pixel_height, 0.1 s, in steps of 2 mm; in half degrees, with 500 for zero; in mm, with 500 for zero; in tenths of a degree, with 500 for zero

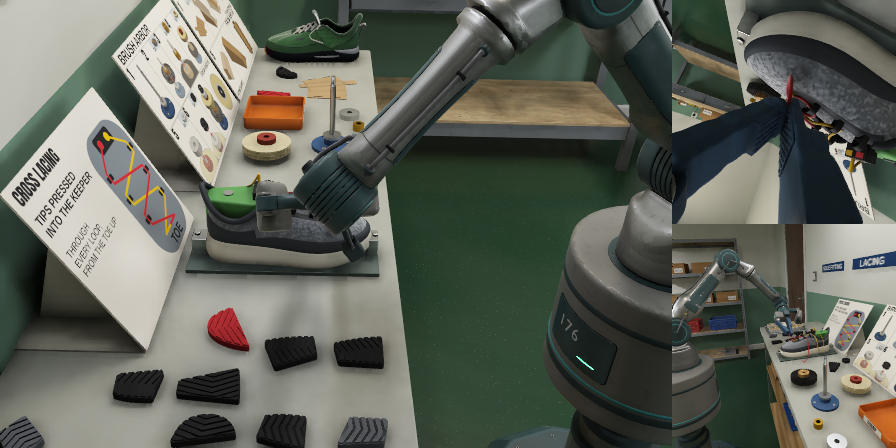R 7 538 882, -1 58 82, -99 8 -6, 0. Base. Camera 1502, 1 54 84, 100 -2 0

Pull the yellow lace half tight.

R332197490
